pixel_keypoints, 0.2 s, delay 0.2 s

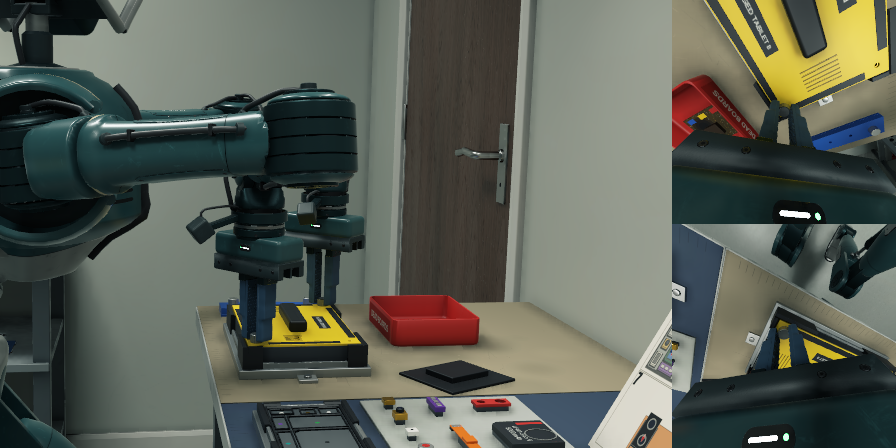R -99 133 1261, -3 99 14, -77 -11 63, 14. L -20 105 1478, -3 99 15, -87 -10 49, 15. Base. Camera 371, 3 -99 -14

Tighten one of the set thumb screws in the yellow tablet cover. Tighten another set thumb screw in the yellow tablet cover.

R423515500419659498423652502 L488485501486602505487608497
